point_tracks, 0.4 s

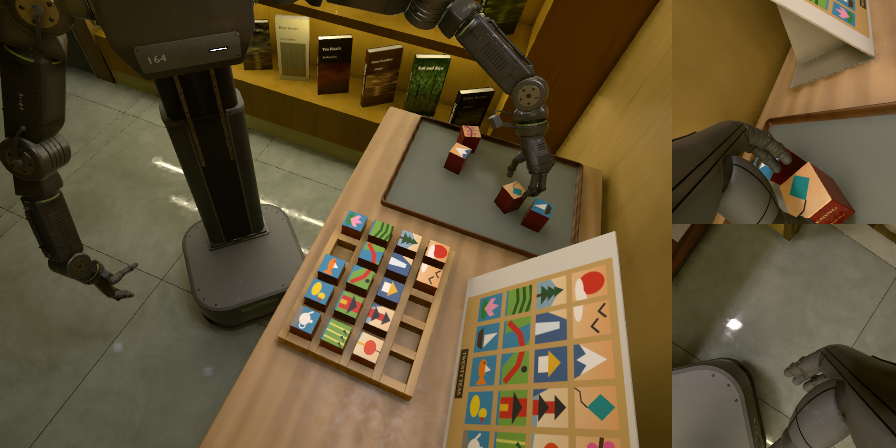R -596 165 1155, 45 -14 88, -29 91 29, 81, tips 13 -10 103, 18 89 104, 3 90 105, -11 90 102, -24 88 86. L 428 -95 920, -4 58 81, -39 -76 52, 52, tips 13 -7 105, 20 -71 106, 5 -71 105, -9 -34 55, -18 -33 50. Base. Camera 1608, 4 -58 -81
0: (90.3, 291.3, 1.049)
1: (133.7, 264.3, 1.140)
2: (128.8, 294.1, 1.170)
3: (0.013, -0.010, 0.103)
4: (0.018, 0.089, 0.104)
5: (0.003, 0.090, 0.105)
6: (-0.011, 0.090, 0.102)
7: (-0.024, 0.088, 0.086)
10: (542.9, 143.9, 0.822)
11: (509.1, 171.7, 0.938)
12: (528.6, 193.4, 0.901)
13: (0.013, -0.007, 0.105)
14: (0.020, -0.071, 0.106)
15: (0.005, -0.071, 0.105)
16: (-0.009, -0.034, 0.055)
17: (-0.018, -0.033, 0.050)
base: (0.000, 0.000, 0.000)

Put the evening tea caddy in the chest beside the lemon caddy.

0: (90.3, 291.3, 1.049)
1: (133.8, 264.3, 1.140)
2: (128.9, 294.1, 1.169)
10: (537.8, 152.1, 0.839)
11: (505.1, 178.3, 0.955)
12: (524.2, 200.0, 0.917)
15: (0.005, -0.072, 0.105)
16: (-0.009, -0.034, 0.054)
